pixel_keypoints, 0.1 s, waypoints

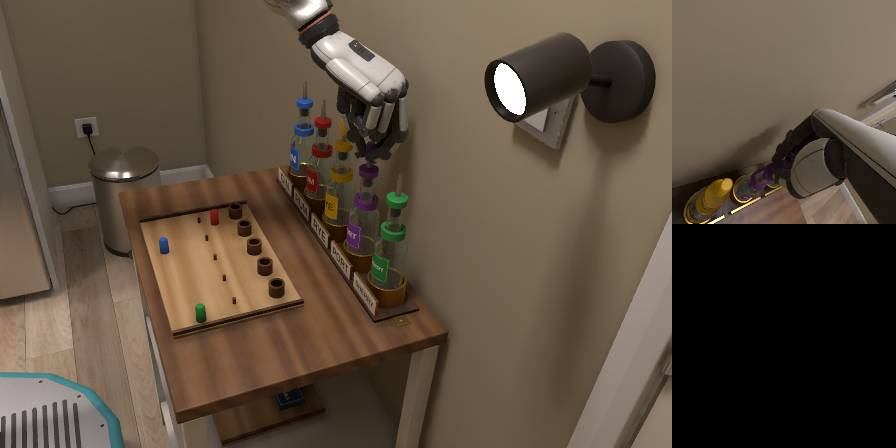R 56 -125 980, -1 84 54, 93 20 -30, 3, tips 22 52 176, 34 77 178, 9 77 177, -14 61 79, -31 59 72. Base. Camera 690, 5 -83 -56

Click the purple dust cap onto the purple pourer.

R537280500527384499538388501t501517495i497492497m499492497r499500500l501500500 B500500500
